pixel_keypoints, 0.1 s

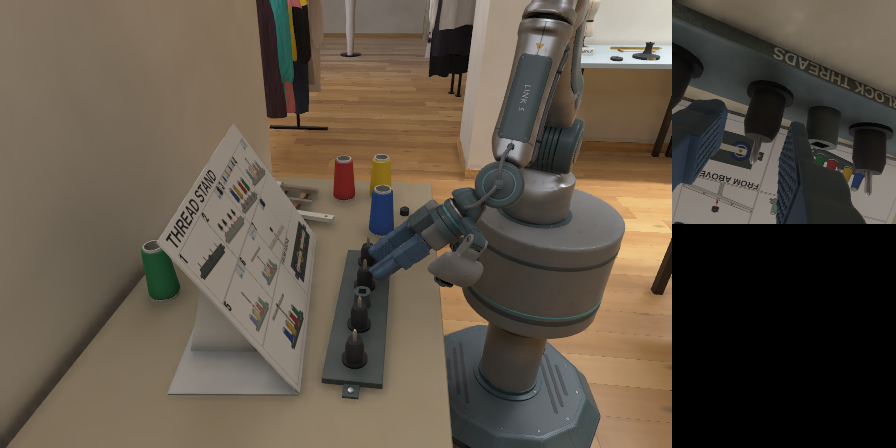R 77 82 833, -75 58 31, 3 51 -86, 40. Base. Camera 558, -2 -86 -51

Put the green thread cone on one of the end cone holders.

R601483497545532497550561497 B500500500
